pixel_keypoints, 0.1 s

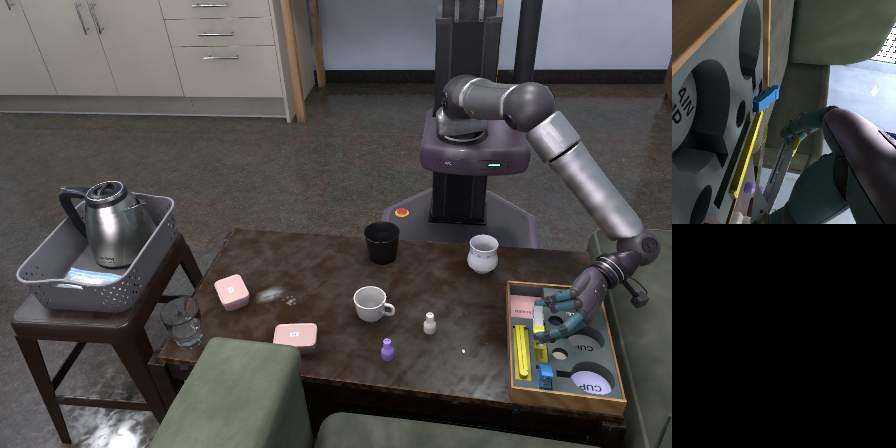R 409 189 1080, -81 38 45, -26 47 -85, 91, tips 15 -5 124, 24 98 126, 6 103 125, -10 43 56, -22 41 51. Base. Camera 908, -9 -80 -59

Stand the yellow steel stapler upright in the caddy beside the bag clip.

R771626503706630495711674506t500516502i500494501m500490501r500500500l500500500 B500500500
